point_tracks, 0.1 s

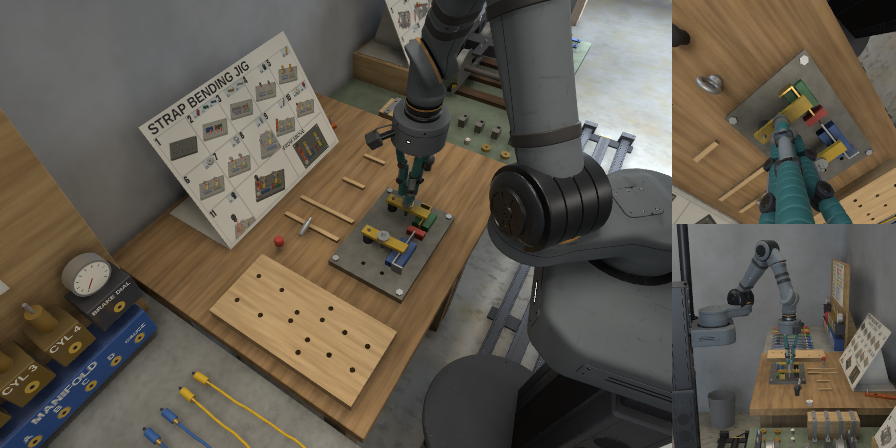R 151 -66 888, 1 64 77, 86 39 -33, 13. Base. Camera 741, -2 -63 -77
0: (415.3, 146.3, 0.796)
1: (400.3, 188.4, 0.894)
2: (414.8, 194.1, 0.883)
base: (0.000, 0.000, 0.000)

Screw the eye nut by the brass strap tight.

0: (415.4, 145.1, 0.798)
1: (404.6, 187.2, 0.896)
2: (411.5, 192.5, 0.885)
